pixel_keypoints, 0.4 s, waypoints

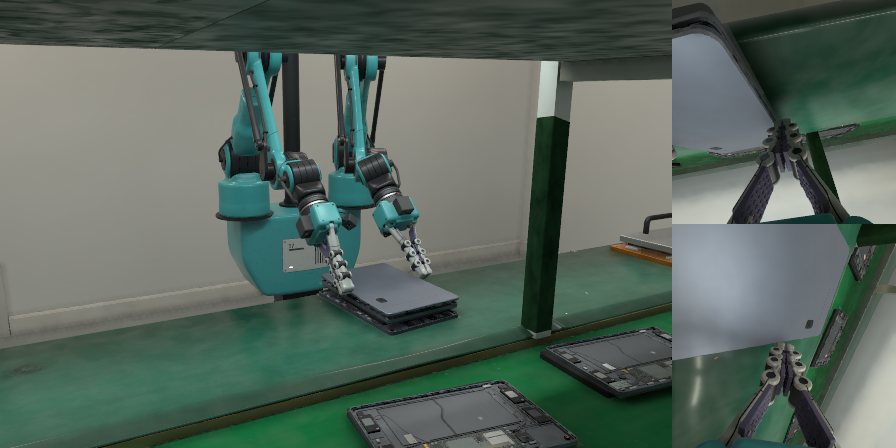R 16 113 1069, 34 83 -44, 35 -55 -76, 0. L 177 93 1158, 36 83 -43, 87 -12 48, 0. Camera 403, 0 -97 -22

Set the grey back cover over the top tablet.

R488510502508593503512585503 L560494500589565501579568499
